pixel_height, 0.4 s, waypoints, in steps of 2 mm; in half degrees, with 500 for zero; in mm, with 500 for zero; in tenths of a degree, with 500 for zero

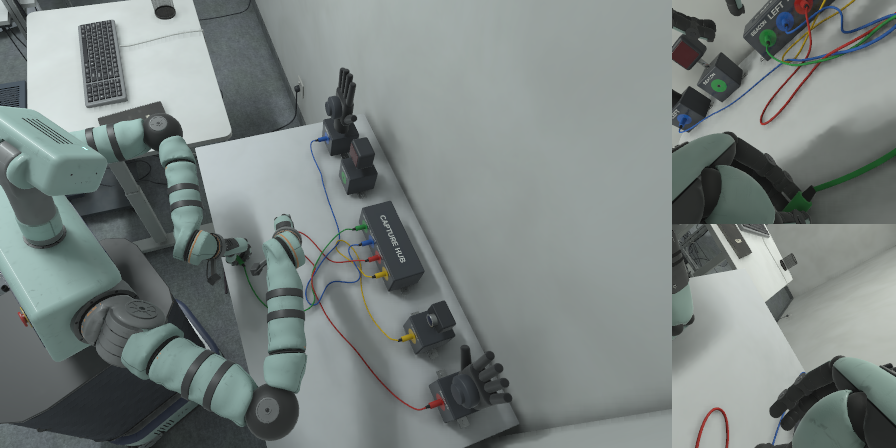R -39 930 496, 23 95 20, -26 -14 96, 23, tips 13 22 104, 18 57 105, 3 57 105. L -171 1044 479, -2 100 -1, -77 -3 -64, 9, tips 13 -28 104, 17 -50 105, 3 -49 105. Base. Camera 1872, 7 86 50, 100 -8 0

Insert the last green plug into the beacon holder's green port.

R289235471500500500499t500500500m500501500 L237251438499500501491t502481493i500512496m500508496 B500500500
